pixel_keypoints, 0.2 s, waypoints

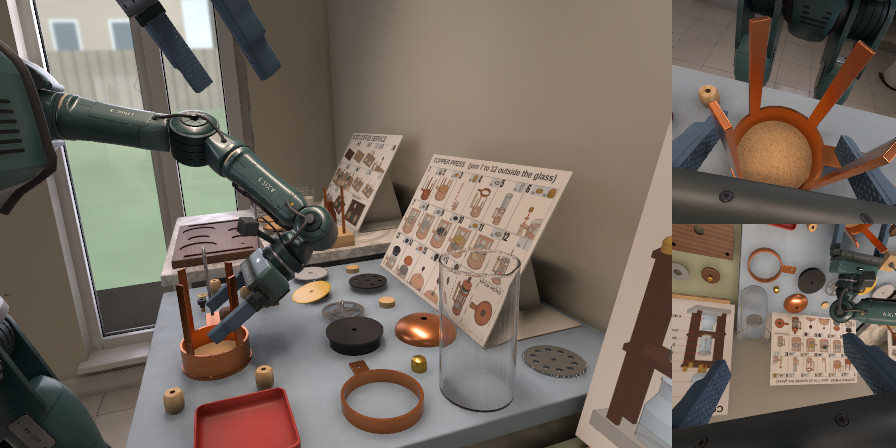R -99 -140 392, 46 69 56, -68 -13 72, 110. L -186 145 671, -74 66 -9, -30 -21 93, 106. Base. Camera 367, -6 -97 -24

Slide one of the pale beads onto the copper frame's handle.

R297101500 L433478468372539470374576464 B500500500
